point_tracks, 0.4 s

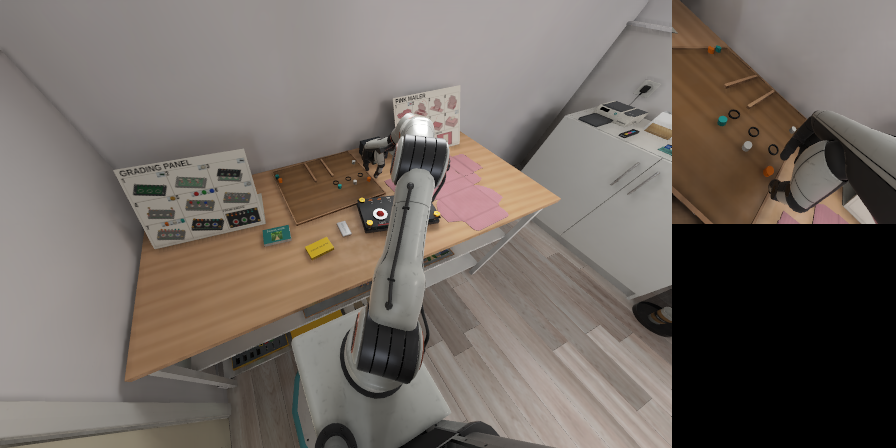R 168 -251 1056, 0 63 77, -57 -64 52, 23, tips 21 35 176, 21 97 178, 9 62 105, -14 57 94, -31 56 85. Base. Camera 732, 0 -63 -78
0: (374.0, 147.0, 0.963)
1: (373.6, 172.2, 1.045)
2: (367.6, 167.6, 1.067)
3: (0.021, 0.035, 0.176)
4: (0.021, 0.097, 0.178)
5: (0.009, 0.062, 0.105)
6: (-0.014, 0.057, 0.094)
7: (-0.031, 0.056, 0.085)
base: (0.000, 0.000, 0.000)

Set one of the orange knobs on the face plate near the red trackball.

0: (373.9, 147.7, 0.965)
1: (373.3, 172.6, 1.048)
2: (367.6, 168.1, 1.069)
3: (0.021, 0.038, 0.176)
4: (0.021, 0.095, 0.178)
7: (-0.030, 0.056, 0.085)
